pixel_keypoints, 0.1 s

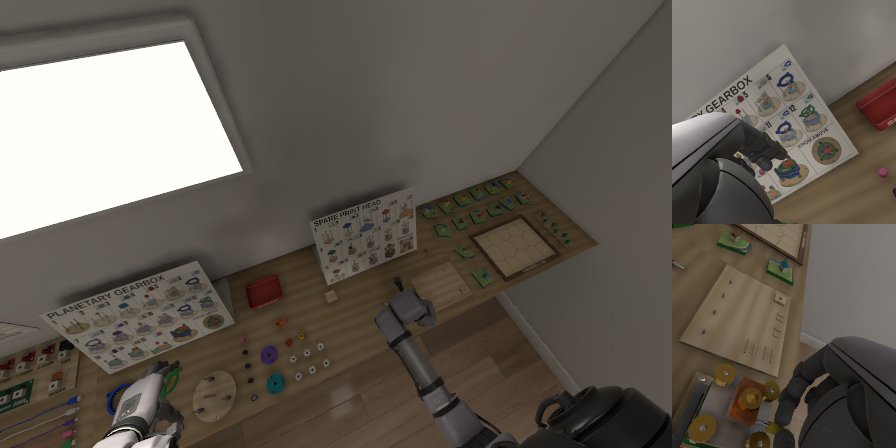R 255 301 824, -18 52 83, 98 0 21, 0, tips 15 36 108, 21 53 110, 5 44 64, -12 42 57, -28 39 52. L -380 395 568, 0 53 85, 47 75 -47, 96, tips 15 12 123, 26 -105 124, 5 -106 125, -16 -106 122, -40 -102 103. Base. Head -28 58. Camera 961, 0 -53 -85

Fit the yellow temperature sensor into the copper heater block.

R590616501t501503498i500496497m500500500r500500500l500500500 L304753500 B500500500
